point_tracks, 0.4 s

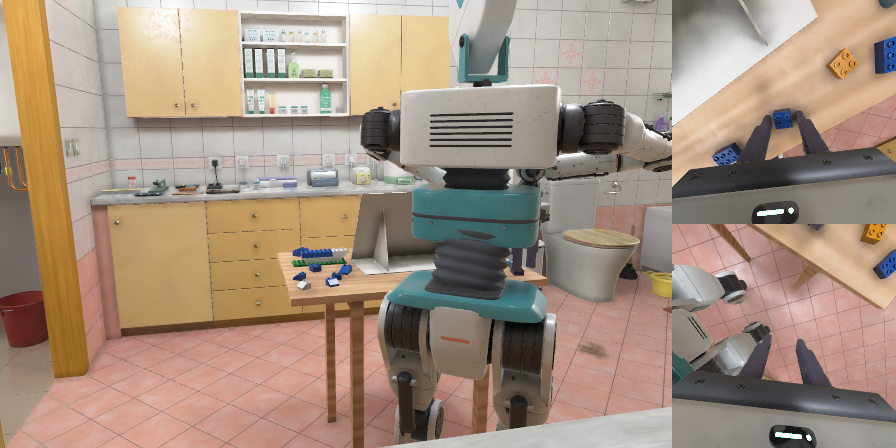R 512 111 1311, 1 98 19, 86 -11 50, 46. L 403 153 1542, 1 98 20, 98 3 -22, 46. Base. Camera 475, -1 -98 -19
0: (525.7, 220.5, 1.287)
1: (514.8, 265.7, 1.294)
2: (530.9, 261.9, 1.327)
10: (462.3, 234.2, 1.518)
11: (471.6, 271.2, 1.535)
12: (450.3, 270.2, 1.549)
base: (0.000, 0.000, 0.000)

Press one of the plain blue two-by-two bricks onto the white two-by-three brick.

0: (525.6, 220.6, 1.288)
1: (514.7, 265.7, 1.294)
2: (530.8, 262.0, 1.327)
10: (462.1, 235.0, 1.519)
11: (464.9, 271.7, 1.539)
12: (456.5, 271.3, 1.545)
